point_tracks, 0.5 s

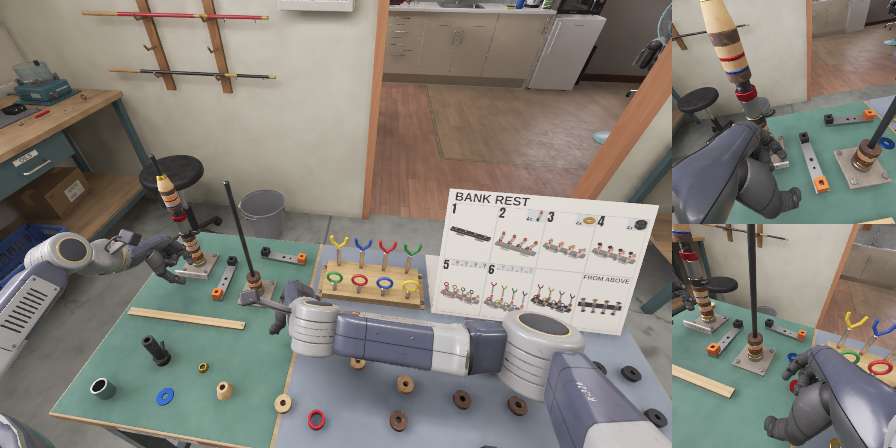R -123 193 654, -47 61 64, 14 -67 73, 34, tips 15 13 124, 15 81 125, 7 43 73, -10 40 65, -21 39 59. L -351 106 712, 47 65 60, 4 67 -74, 26, tips 15 -18 124, 15 -75 125, 7 -43 74, -10 -40 66, -22 -39 59. Base. Head 8 42. Camera 661, 0 -74 -67
0: (299.5, 286.8, 0.577)
1: (273.7, 325.1, 0.634)
2: (280.7, 302.6, 0.674)
3: (0.015, 0.013, 0.124)
4: (0.015, 0.081, 0.125)
5: (0.007, 0.043, 0.073)
6: (-0.010, 0.040, 0.065)
7: (-0.021, 0.039, 0.059)
10: (139.8, 236.9, 0.640)
11: (180.5, 276.7, 0.695)
12: (187.0, 261.3, 0.729)
13: (0.015, -0.018, 0.124)
14: (0.015, -0.075, 0.125)
15: (0.007, -0.043, 0.074)
16: (-0.010, -0.040, 0.066)
17: (-0.022, -0.039, 0.059)
base: (0.000, 0.000, 0.000)
head: (0.134, 0.732)

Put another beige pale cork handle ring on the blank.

0: (305.5, 348.7, 0.501)
1: (275.7, 386.4, 0.557)
2: (283.4, 356.8, 0.598)
3: (0.016, 0.012, 0.124)
4: (0.015, 0.080, 0.125)
5: (0.007, 0.043, 0.074)
6: (-0.010, 0.040, 0.066)
7: (-0.021, 0.039, 0.060)
10: (140.0, 236.9, 0.640)
11: (180.6, 276.7, 0.695)
12: (187.1, 261.3, 0.729)
15: (0.007, -0.043, 0.073)
17: (-0.021, -0.039, 0.059)
